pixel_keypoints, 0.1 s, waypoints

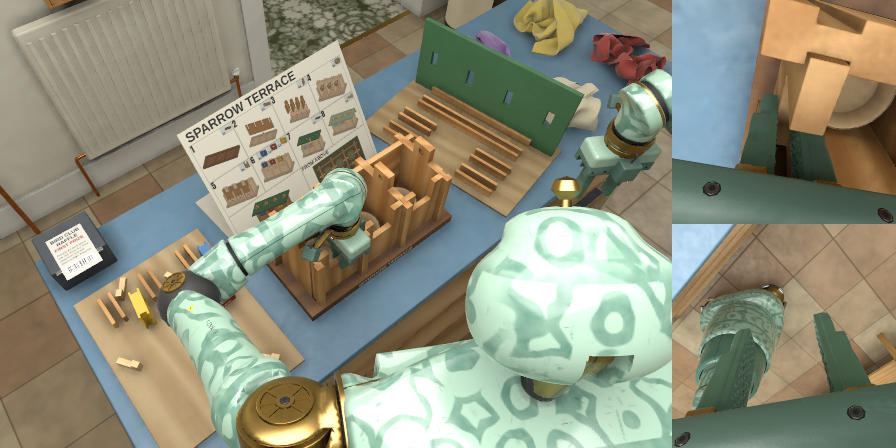R 457 -62 929, 0 55 84, 99 -11 7, 44. L 10 68 1025, 1 55 84, -62 -65 43, 11. Base. Camera 1005, 0 -55 -83

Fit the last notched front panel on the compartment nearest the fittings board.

R785379500737450500771444500 L504502505501546502507556507 B500500500
